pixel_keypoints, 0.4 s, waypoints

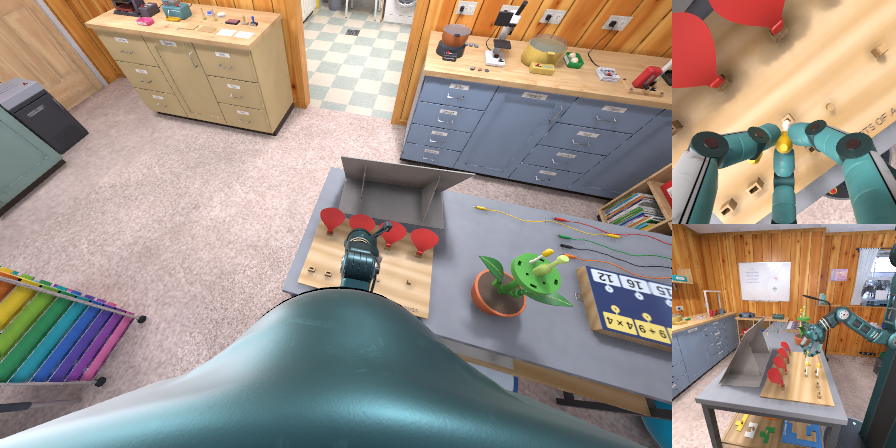R 91 99 754, 22 32 92, 9 93 -35, 9, tips 0 -12 152, 11 6 152, -11 7 152. Base. Camera 819, 0 -53 -85

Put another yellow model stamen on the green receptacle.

R573524367571536385571547388t500511495i485490490m515491491 B500500500
